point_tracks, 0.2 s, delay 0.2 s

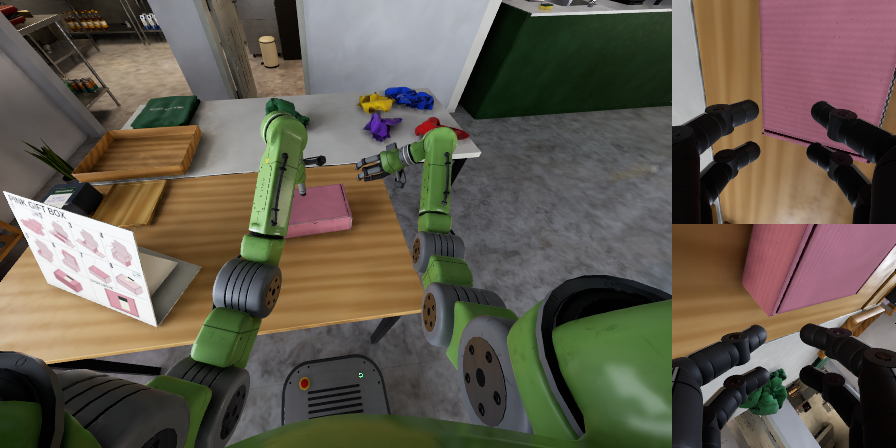R 94 -176 776, -74 18 65, -65 6 -76, 24, tips 18 -20 147, 18 20 147, -18 20 147, -18 -20 146. L -126 -129 703, -8 21 97, 16 97 -20, 38, tips 19 27 147, 18 -27 146, -18 -27 146, -18 27 147. Base. Camera 1478, 0 -59 -81
0: (393.5, 159.8, 0.698)
1: (365.5, 172.9, 0.792)
2: (358.4, 171.5, 0.759)
3: (0.018, -0.020, 0.147)
4: (0.018, 0.020, 0.147)
5: (-0.018, 0.020, 0.147)
6: (-0.018, -0.020, 0.146)
10: (290.6, 164.1, 0.586)
11: (296.1, 190.6, 0.698)
12: (293.8, 173.4, 0.709)
13: (0.019, 0.027, 0.147)
14: (0.018, -0.027, 0.146)
15: (-0.018, -0.027, 0.146)
16: (-0.018, 0.027, 0.147)
base: (0.000, 0.000, 0.000)

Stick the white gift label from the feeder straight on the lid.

0: (393.6, 159.8, 0.698)
1: (365.6, 173.0, 0.792)
2: (358.5, 171.5, 0.759)
4: (0.018, 0.019, 0.147)
5: (-0.018, 0.021, 0.147)
10: (285.3, 155.3, 0.584)
11: (291.7, 183.2, 0.695)
12: (289.5, 165.7, 0.707)
13: (0.019, 0.028, 0.147)
14: (0.018, -0.028, 0.146)
15: (-0.018, -0.028, 0.146)
16: (-0.018, 0.028, 0.146)
